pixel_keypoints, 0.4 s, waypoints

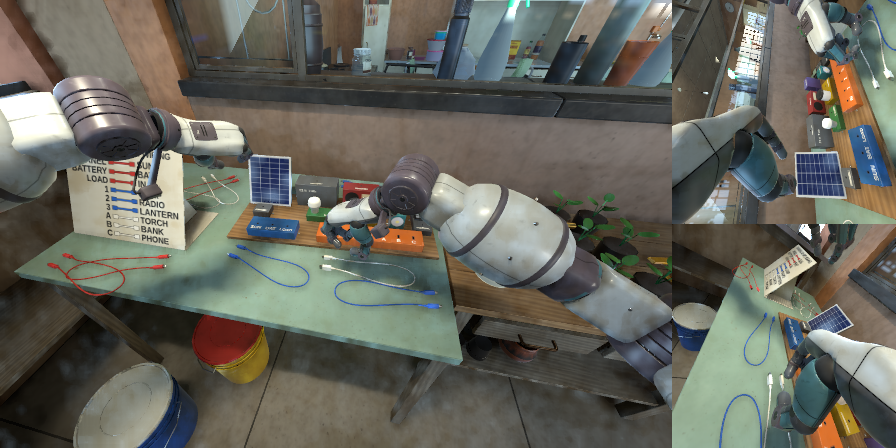R 25 64 609, 1 75 66, -80 -39 45, 13, tips 24 33 133, 26 80 135, 8 54 93. L -247 -151 577, -21 5 98, -91 36 -21, 18, tips 22 -30 153, 23 -81 154, 8 -55 92. Base. Camera 573, 0 -75 -66

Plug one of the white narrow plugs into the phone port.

R500521539504572538496567528t500501499i500498499m500500499 L382374500389406501402401499t500496500i500500500m500500501 B500500500
